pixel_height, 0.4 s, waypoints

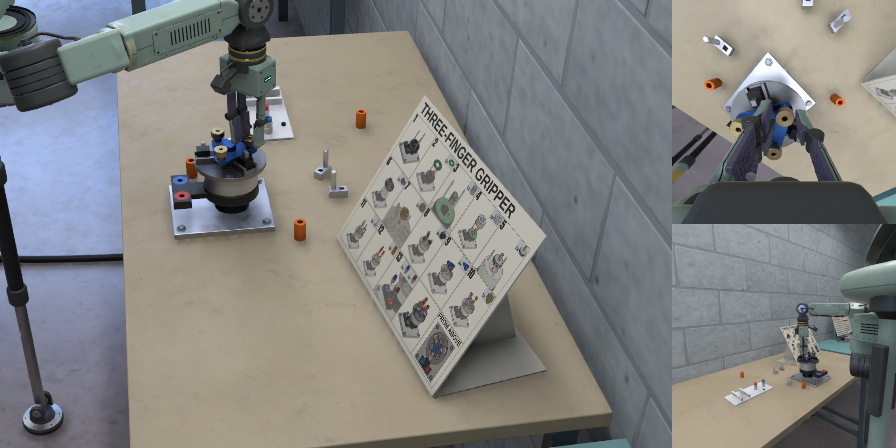R -128 981 1646, 0 100 -1, 82 -1 -57, 29. Base. Camera 1139, 1 58 81, 100 -3 0

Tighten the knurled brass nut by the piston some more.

R248128169501499500499 B500500500
